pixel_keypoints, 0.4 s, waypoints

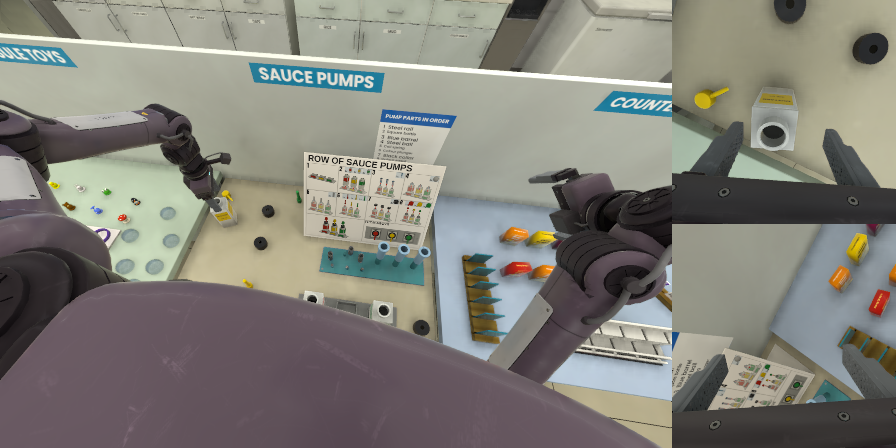R 412 -32 466, 20 -15 97, 44 90 5, 110. L -389 -85 791, 0 50 86, 29 83 -48, 76. Base. Camera 1580, 0 -50 -87

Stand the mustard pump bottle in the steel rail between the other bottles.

R766484501698428501725519501 L359421515378476514377442513 B500500500
